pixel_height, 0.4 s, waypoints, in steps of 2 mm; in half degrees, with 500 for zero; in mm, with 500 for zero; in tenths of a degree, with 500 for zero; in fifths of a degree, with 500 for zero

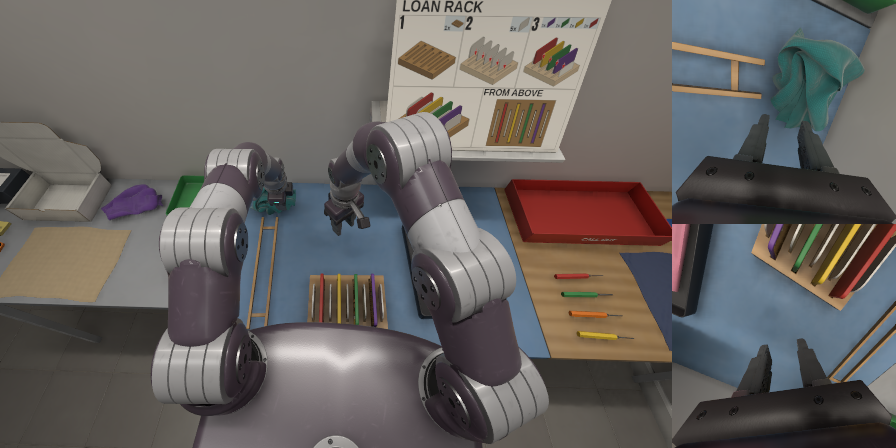R 21 705 447, 0 100 1, -76 0 -64, 37. L -182 804 609, -3 96 26, 0 -26 96, 41. Base. Head 5 57. Camera 1676, 0 84 54, 100 0 0

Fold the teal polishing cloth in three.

L286203414490539505500 B500500500 E501500
